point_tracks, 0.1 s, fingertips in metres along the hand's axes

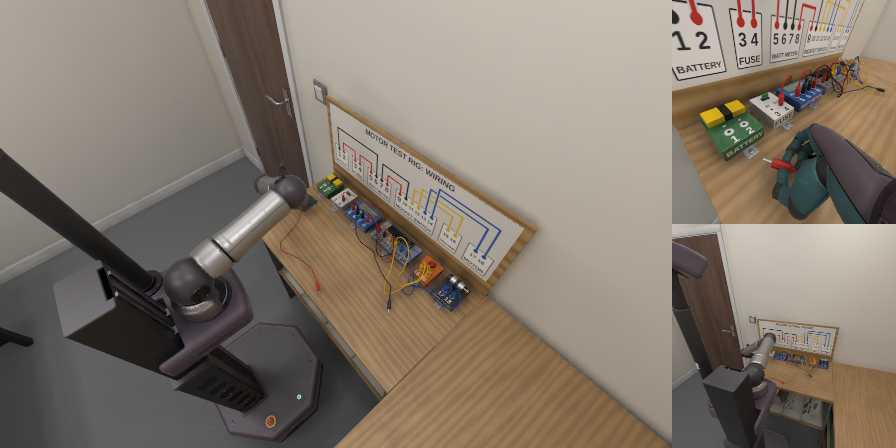R -118 -100 1355, 27 16 95, 90 30 -31, 2, tips 18 34 106, 18 58 107, 7 45 65, -10 42 58, -22 41 53. Base. Camera 1862, -7 -60 -80
0: (298.0, 193.7, 1.241)
1: (306.2, 199.9, 1.359)
2: (310.5, 201.3, 1.352)
3 thumb: (0.018, 0.034, 0.106)
4 index: (0.018, 0.058, 0.107)
5 middle: (0.007, 0.045, 0.065)
6 ring: (-0.010, 0.042, 0.058)
7 little: (-0.022, 0.041, 0.053)
base: (0.000, 0.000, 0.000)

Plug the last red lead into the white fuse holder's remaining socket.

0: (299.5, 187.6, 1.217)
1: (304.9, 197.7, 1.333)
2: (309.2, 198.4, 1.329)
3 thumb: (0.018, 0.039, 0.104)
4 index: (0.019, 0.052, 0.105)
5 middle: (0.007, 0.045, 0.064)
6 ring: (-0.010, 0.042, 0.057)
7 little: (-0.022, 0.042, 0.052)
